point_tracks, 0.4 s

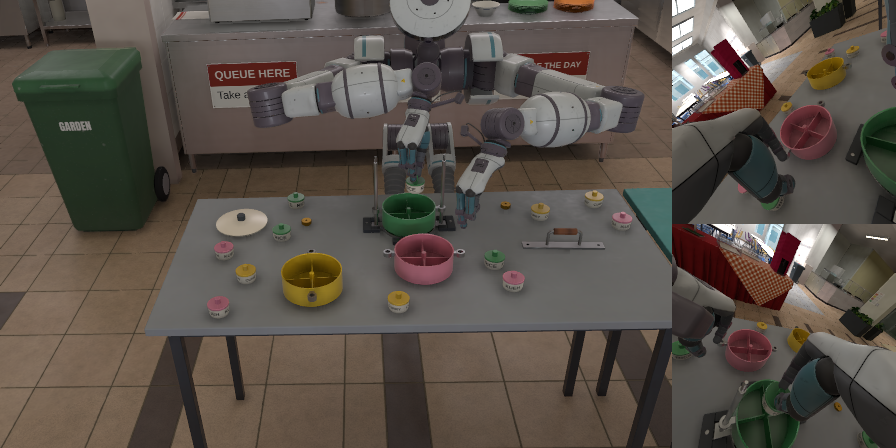R 214 -138 1783, 8 89 45, -57 41 -71, 0, tips 21 43 153, 24 72 155, 9 55 79. L 340 -16 1685, 1 87 50, 55 -42 72, 13, tips 21 -35 153, 23 -82 154, 9 -54 93. Camera 1001, -4 -85 -53
0: (412.6, 130.1, 1.728)
1: (415.6, 170.8, 1.790)
2: (412.0, 173.5, 1.776)
3: (0.021, 0.043, 0.153)
4: (0.024, 0.072, 0.155)
5: (0.009, 0.055, 0.079)
10: (471.5, 174.8, 1.625)
11: (469.9, 214.3, 1.697)
12: (464.7, 219.6, 1.673)
13: (0.021, -0.035, 0.153)
14: (0.023, -0.082, 0.154)
15: (0.009, -0.054, 0.093)

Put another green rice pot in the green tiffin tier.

0: (418.7, 147.3, 1.729)
1: (421.8, 187.8, 1.788)
2: (417.5, 190.4, 1.774)
3: (0.024, 0.054, 0.150)
4: (0.025, 0.061, 0.152)
10: (498.5, 192.9, 1.596)
11: (495.7, 232.6, 1.667)
12: (491.0, 238.2, 1.643)
